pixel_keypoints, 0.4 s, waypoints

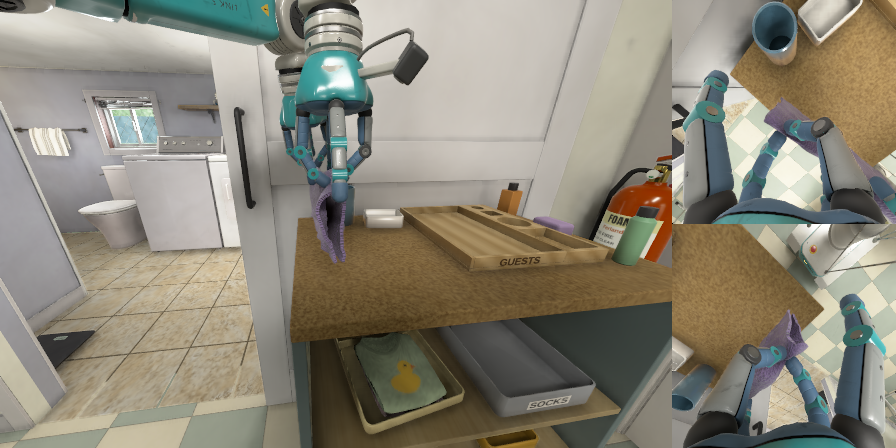R -1 -56 280, 1 94 35, -100 3 -6, 3, tips 0 -5 121, 76 0 122, 0 11 121, -83 0 119. L -49 -121 455, 11 81 58, 99 -14 1, 1, tips 0 9 121, 75 0 122, 0 -6 119, -75 0 122. Base. Head -1 20. Camera 208, 0 -94 -34

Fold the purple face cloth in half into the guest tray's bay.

R497264500505433500491432501t500511493i500500500m500483489r497500498 L462310499478409499471411499t500489494i501500500m500515490r500500500 B500500500 E496501
